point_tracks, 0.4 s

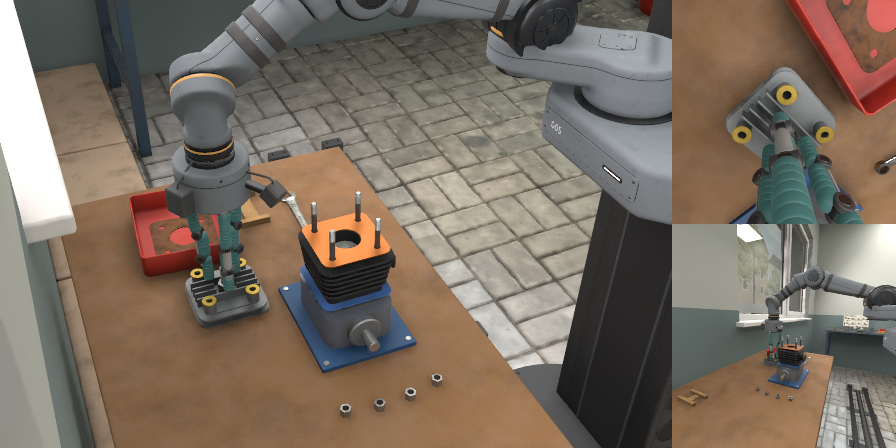R -161 69 1228, 1 79 61, -39 -56 73, 30. Base. Camera 852, 0 -80 -61
0: (214.9, 203.5, 1.155)
1: (227.9, 281.5, 1.210)
2: (217.9, 260.7, 1.246)
base: (0.000, 0.000, 0.000)

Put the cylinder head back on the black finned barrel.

0: (215.0, 202.9, 1.154)
1: (224.8, 274.6, 1.220)
2: (220.9, 266.2, 1.235)
